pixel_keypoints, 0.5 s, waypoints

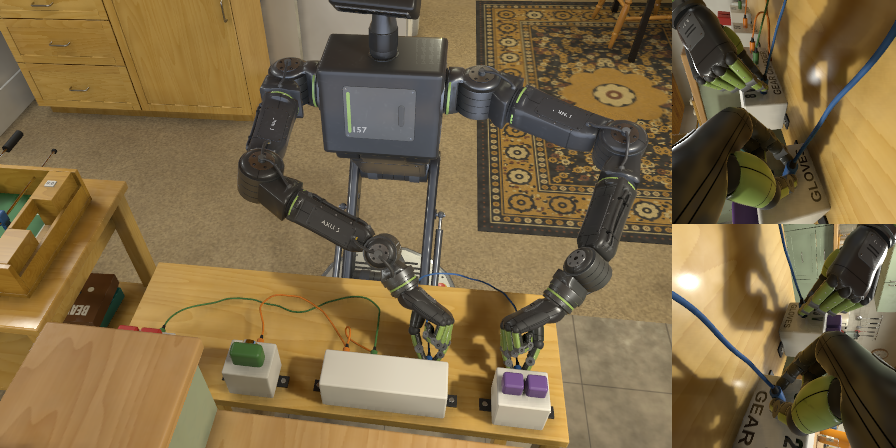R 179 255 1127, -8 100 5, 97 9 -21, 2, tips 14 35 124, 16 59 125, 7 46 63, -10 43 56, -22 42 51. L 341 269 1101, -7 100 2, 99 8 -11, 1, tips 12 -36 124, 17 -59 126, 7 -45 63, -10 -43 56, -22 -42 51. Base. Camera 1047, -6 -69 -72

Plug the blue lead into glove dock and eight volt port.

R598603501584694502601697500t501491501i499508501m499499505r500499505l500499504 L685617500690713500669711501t502510500i498491499m500500506r500501504l500502505 B500500500
